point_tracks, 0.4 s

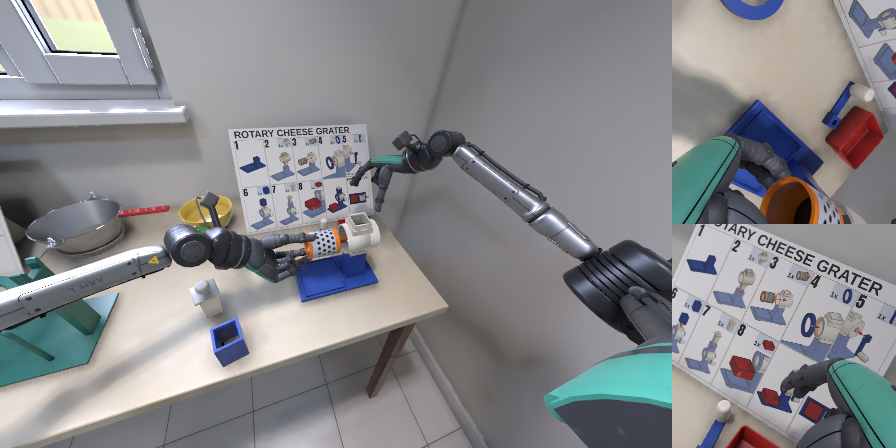R 80 -80 607, -41 76 51, -46 -66 60, 96, tips 15 -11 123, 24 104 125, 7 105 125, -10 40 66, -22 39 60. L -59 48 490, 94 -17 31, 16 -59 -79, 48, tips 15 -16 124, 24 -80 125, 6 -79 125, -10 -42 56, -22 -42 51. Base. Camera 470, 6 -78 -62
0: (389.1, 151.4, 0.546)
1: (377.6, 206.2, 0.572)
2: (354.1, 180.9, 0.642)
3: (0.015, -0.011, 0.123)
4: (0.024, 0.104, 0.125)
5: (0.007, 0.105, 0.125)
6: (-0.010, 0.040, 0.066)
7: (-0.022, 0.039, 0.060)
10: (248.6, 257.0, 0.453)
11: (308.6, 236.6, 0.462)
12: (306.7, 252.9, 0.517)
13: (0.015, -0.016, 0.124)
14: (0.024, -0.080, 0.125)
15: (0.006, -0.079, 0.125)
16: (-0.010, -0.042, 0.056)
17: (-0.022, -0.042, 0.051)
base: (0.000, 0.000, 0.000)

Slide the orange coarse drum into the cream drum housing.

0: (378.0, 174.6, 0.602)
1: (370.4, 224.0, 0.625)
2: (352.7, 200.9, 0.706)
3: (0.015, -0.010, 0.123)
5: (0.006, 0.105, 0.125)
6: (-0.010, 0.041, 0.066)
7: (-0.021, 0.040, 0.059)
10: (249.1, 257.2, 0.453)
11: (308.8, 238.6, 0.469)
12: (307.3, 251.4, 0.511)
13: (0.019, -0.057, 0.110)
14: (0.022, -0.057, 0.121)
15: (0.006, -0.056, 0.118)
16: (-0.011, -0.042, 0.056)
